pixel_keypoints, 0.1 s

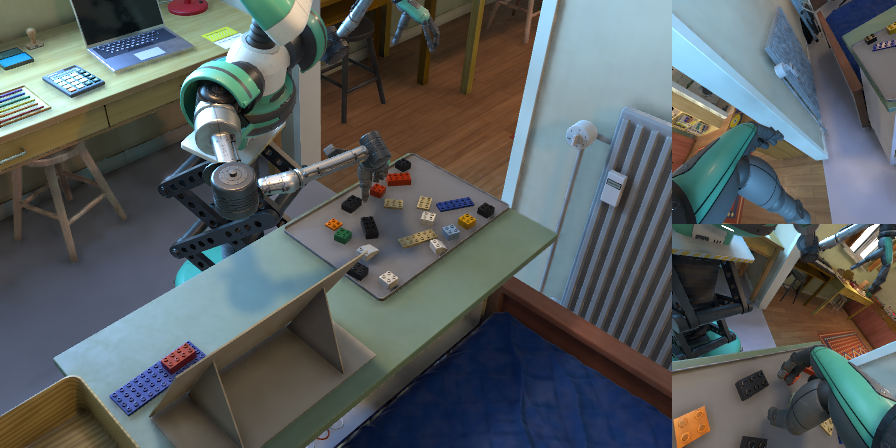R 74 -86 1745, -2 77 64, 6 -64 77, 41, tips 15 19 125, 23 74 125, 6 75 125, -10 40 66, -22 39 60. L 234 -540 2064, -1 77 64, -92 -25 29, 96, tips 15 12 123, 21 -106 124, 4 -106 125, -13 -107 122, -28 -104 102. Base. Camera 1115, 1 -77 -64

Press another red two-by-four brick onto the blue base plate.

R543376519541444520538426516t500500500i500500500m500500500r500500500l500500500 L580173500558226500595236500 B500500500
